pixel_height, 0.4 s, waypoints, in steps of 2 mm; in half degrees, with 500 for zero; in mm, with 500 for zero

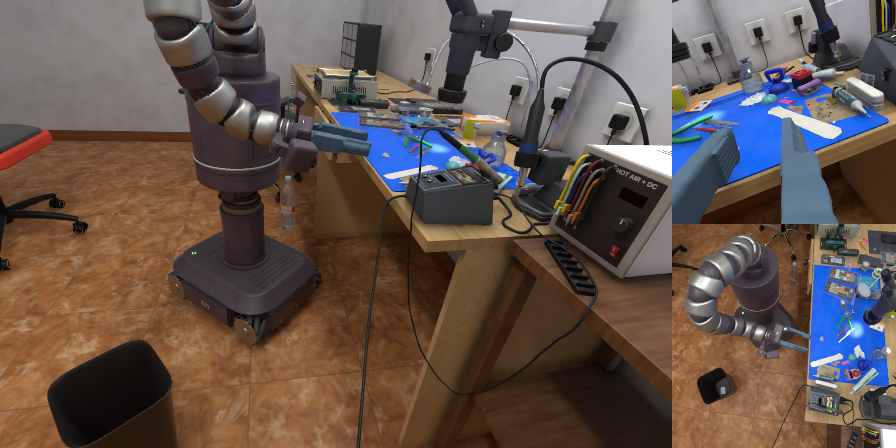R 94 271 824, 99 12 0, -1 10 -100, 48. Camera 1072, 4 51 86, 100 -8 0

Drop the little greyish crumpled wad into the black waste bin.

R393141400491475490500
